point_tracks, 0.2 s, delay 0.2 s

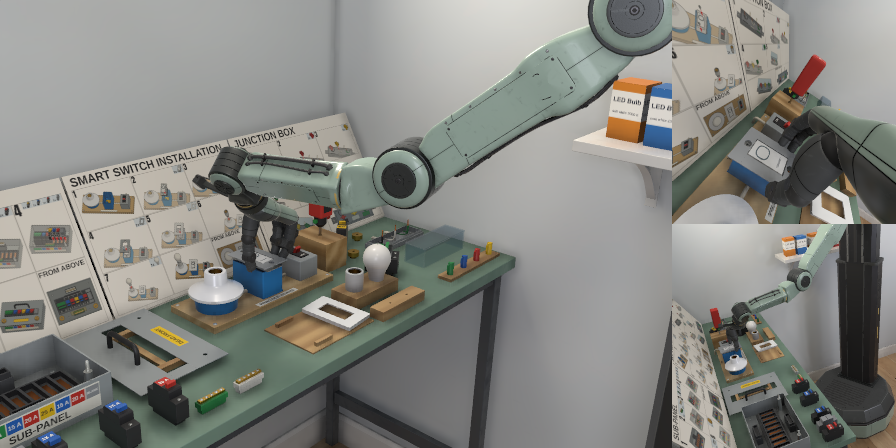R -145 67 1576, -9 89 44, 62 -29 72, 61, tips 19 15 149, 31 96 150, 8 96 150, -13 51 68. Base. Camera 1518, 2 -94 -35
0: (267.6, 202.7, 1.524)
1: (250.7, 262.1, 1.547)
2: (278.1, 249.3, 1.606)
3: (0.019, 0.015, 0.149)
4: (0.031, 0.096, 0.150)
5: (0.008, 0.096, 0.150)
6: (-0.013, 0.051, 0.068)
base: (0.000, 0.000, 0.000)

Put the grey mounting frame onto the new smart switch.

0: (267.9, 207.9, 1.527)
1: (253.4, 265.8, 1.556)
2: (275.8, 255.1, 1.604)
3: (0.021, 0.035, 0.147)
4: (0.030, 0.087, 0.149)
5: (0.007, 0.084, 0.148)
